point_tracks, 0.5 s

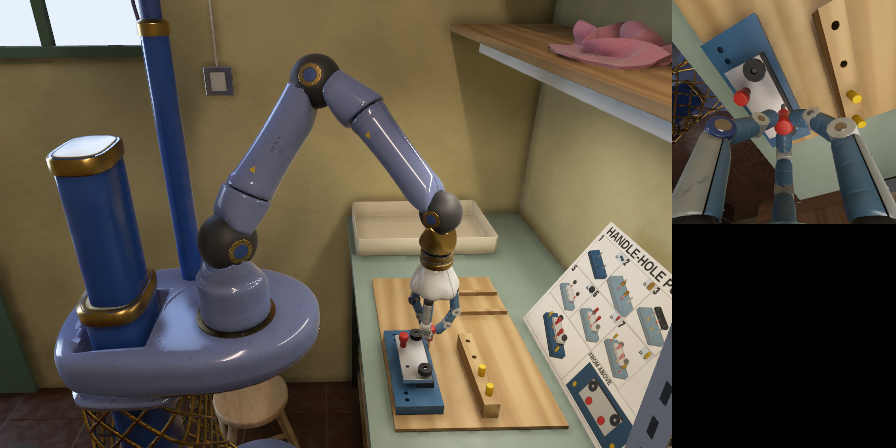R 186 204 961, 2 89 45, 59 36 -73, 14, tips 0 -15 145, 12 7 146, -13 8 146. Base. Camera 744, -1 -89 -45
0: (434.2, 275.4, 0.907)
1: (423.5, 322.6, 0.973)
2: (436.0, 331.3, 0.949)
3: (0.000, -0.015, 0.145)
4: (0.012, 0.007, 0.146)
5: (-0.013, 0.008, 0.146)
base: (0.000, 0.000, 0.000)

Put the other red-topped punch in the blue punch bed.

0: (412.0, 289.4, 0.889)
1: (404.3, 338.8, 0.949)
2: (412.4, 343.8, 0.936)
3: (0.000, -0.001, 0.138)
4: (-0.005, -0.003, 0.135)
5: (0.004, -0.002, 0.135)
